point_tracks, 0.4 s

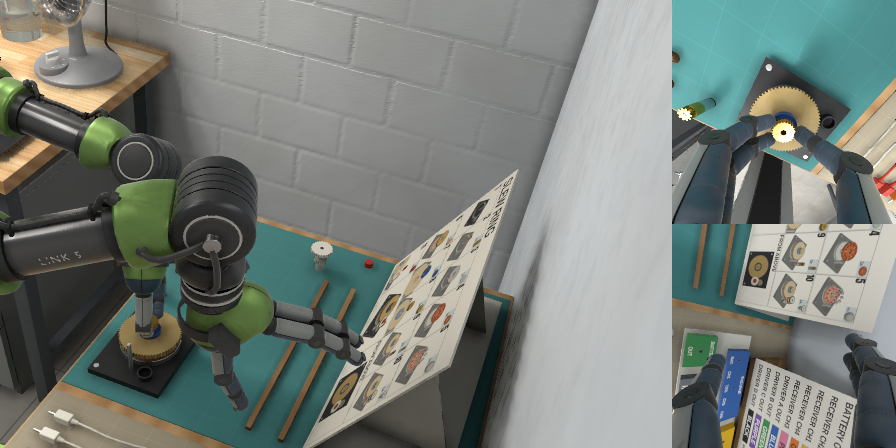R -46 161 787, 53 63 57, 84 -45 -29, 126, tips 0 -75 146, 12 74 147, -12 74 147. L -269 137 1053, -12 76 63, 9 64 -76, 19, tips 0 19 145, 12 -18 146, -12 -16 147. Camera 854, 11 -77 -62
0: (223.3, 309.9, 0.718)
1: (237.7, 398.4, 0.808)
2: (350.3, 345.3, 0.765)
3: (0.000, -0.075, 0.146)
4: (0.012, 0.074, 0.147)
5: (-0.012, 0.074, 0.147)
10: (144.0, 256.8, 0.977)
11: (146.2, 328.3, 1.039)
12: (148.9, 308.3, 1.068)
13: (0.000, 0.019, 0.145)
14: (0.012, -0.018, 0.146)
15: (-0.012, -0.016, 0.147)

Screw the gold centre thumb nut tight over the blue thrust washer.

0: (223.6, 310.0, 0.719)
1: (237.9, 398.4, 0.808)
2: (350.5, 345.4, 0.765)
10: (144.7, 255.3, 0.977)
11: (156.9, 324.5, 1.044)
12: (141.3, 311.3, 1.060)
13: (0.000, 0.020, 0.145)
14: (0.012, -0.013, 0.146)
15: (-0.012, -0.011, 0.147)
